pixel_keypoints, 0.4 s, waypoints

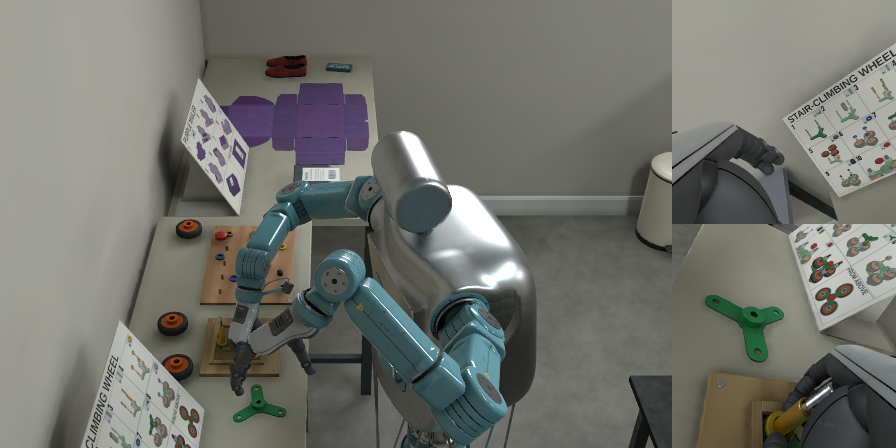R -191 308 2043, 21 80 57, -52 58 -62, 10, tips 18 29 107, 18 62 107, 6 44 66. L -99 244 1415, 0 82 58, 96 -16 24, 96, tips 15 12 123, 21 -106 124, 4 -106 125. Base. Camera 1437, 0 -82 -58

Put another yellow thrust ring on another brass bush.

R404640500422688502413704500t500497500i500503501m500500501 L435641500 B500500500
